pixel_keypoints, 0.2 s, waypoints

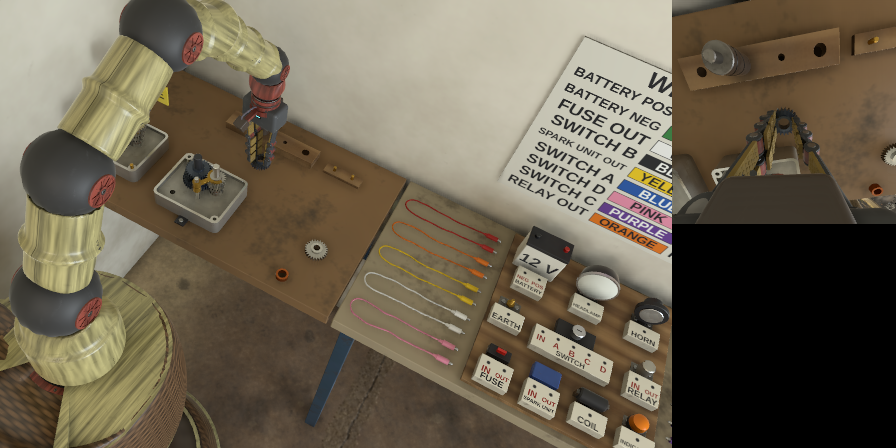R -180 -166 1449, -16 57 81, 82 53 -21, 25. Base. Camera 1169, 16 -56 -81

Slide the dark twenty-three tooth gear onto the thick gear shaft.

R418326464411378465418386468
